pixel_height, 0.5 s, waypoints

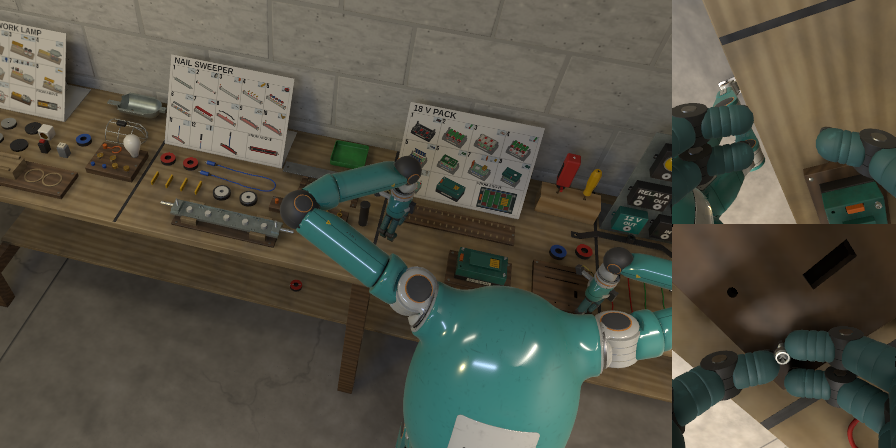R 805 1469 963, 0 100 0, 76 0 65, 2, tips 0 -11 129, 12 9 131, -12 7 130. L 243 1314 1105, 0 100 0, 56 0 83, 33, tips 0 26 129, 12 -24 131, -12 -24 131. Base. Camera 1485, 5 76 65, 100 -6 0

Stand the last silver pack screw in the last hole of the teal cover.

R585308022500500500498t500501500i500498499m500500501 L394229172500500500501t500500500i500500500m500500500 B500500500
